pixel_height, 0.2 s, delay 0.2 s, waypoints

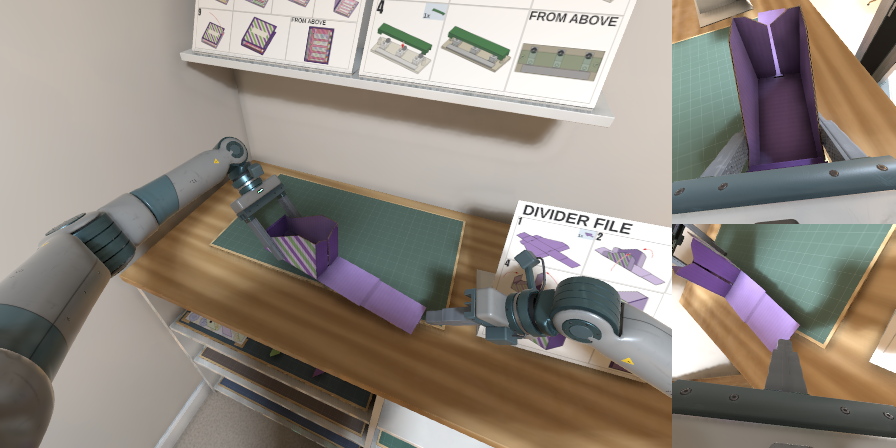R 194 569 330, -54 75 39, 81 58 1, 0. L -111 584 548, 55 74 -39, -58 0 -81, 88. Base. Head 10 43. Camera 649, 0 69 73, 100 0 0

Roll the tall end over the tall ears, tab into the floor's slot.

R431324068490518511500 L291243064500502500496 B500500500
